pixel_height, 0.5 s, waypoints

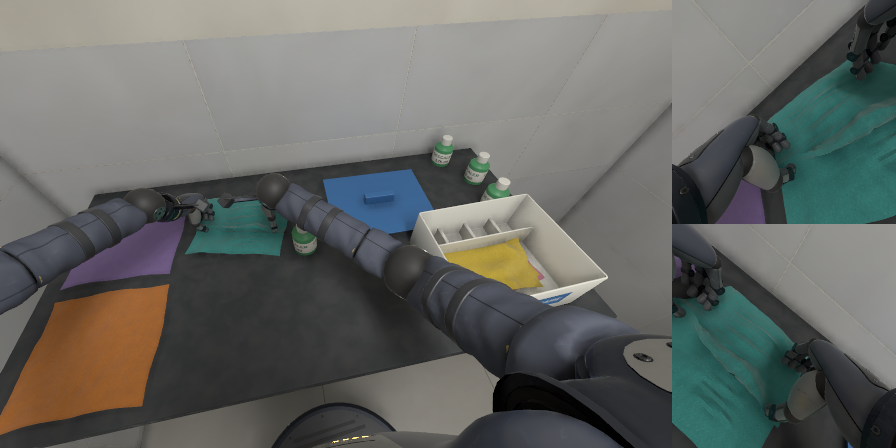R -178 580 511, -6 100 0, -25 -1 97, 66, tips 15 6 125, 21 87 126, 4 87 125, -13 88 122, -27 90 109. L -364 592 499, 5 100 4, 1 4 -100, 25, tips 15 -30 123, 21 -68 125, 4 -71 125, -12 -66 122, -27 -68 109. Base. Head -15 50. Camera 606, 0 77 64, 100 0 0

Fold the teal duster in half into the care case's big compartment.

R272216025500500500501t500500499i500500500m500500500r500500500l499500500 L206224010500500500477t501491499i500505499m500504499r500502500l500501500 B500500500
